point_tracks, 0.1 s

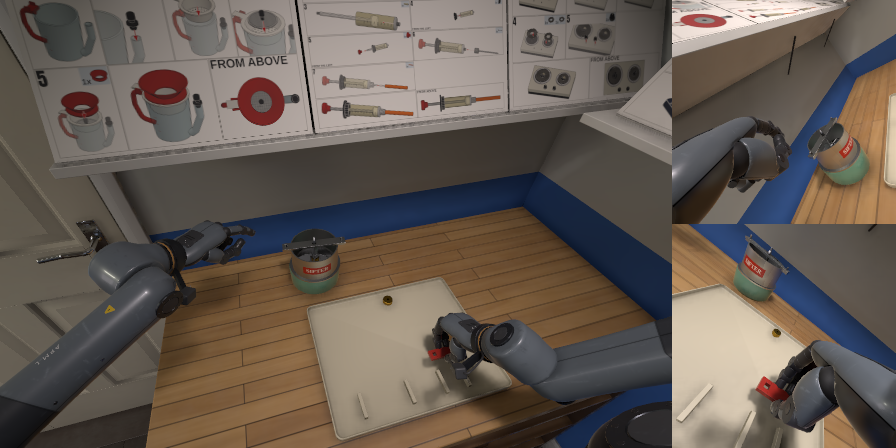R 241 277 688, -2 76 65, -23 -64 73, 14, tips 17 31 123, 25 62 125, 6 62 124, -13 42 57. L -223 68 670, 18 42 89, -41 85 -32, 0, tips 35 -77 94, 29 -110 121, 6 -40 65, -13 -37 60. Base. Camera 742, 0 -75 -66
0: (459.7, 318.8, 0.610)
1: (448.3, 356.6, 0.675)
2: (440.8, 342.1, 0.700)
3: (0.017, 0.031, 0.123)
4: (0.025, 0.062, 0.125)
5: (0.006, 0.062, 0.124)
6: (-0.013, 0.042, 0.057)
10: (198.9, 232.4, 0.564)
11: (228.4, 258.9, 0.667)
12: (233.2, 250.6, 0.673)
13: (0.035, -0.077, 0.094)
14: (0.029, -0.110, 0.121)
15: (0.006, -0.040, 0.065)
16: (-0.013, -0.037, 0.060)
base: (0.000, 0.000, 0.000)

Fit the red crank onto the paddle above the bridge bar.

0: (440.9, 298.2, 0.621)
1: (430.1, 334.6, 0.692)
2: (426.3, 326.4, 0.707)
3: (0.020, 0.056, 0.114)
4: (0.024, 0.047, 0.120)
5: (0.006, 0.050, 0.119)
10: (199.1, 232.3, 0.565)
11: (228.5, 258.8, 0.668)
12: (233.3, 250.5, 0.674)
14: (0.030, -0.110, 0.121)
